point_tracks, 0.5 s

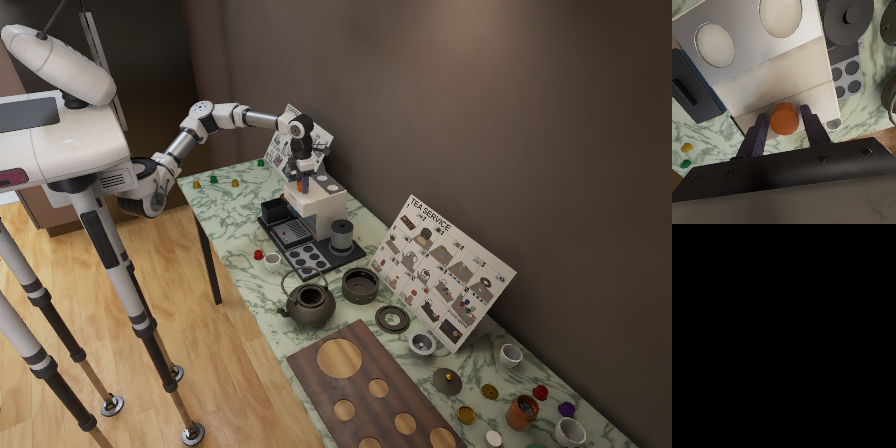R -118 -134 1336, -3 78 62, 40 58 -71, 46. Base. Camera 964, 4 -78 -62
0: (300.8, 154.7, 1.261)
1: (298.6, 180.3, 1.360)
2: (304.8, 189.9, 1.313)
base: (0.000, 0.000, 0.000)

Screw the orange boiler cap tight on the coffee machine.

0: (301.1, 154.7, 1.261)
1: (293.2, 183.1, 1.344)
2: (310.4, 186.9, 1.329)
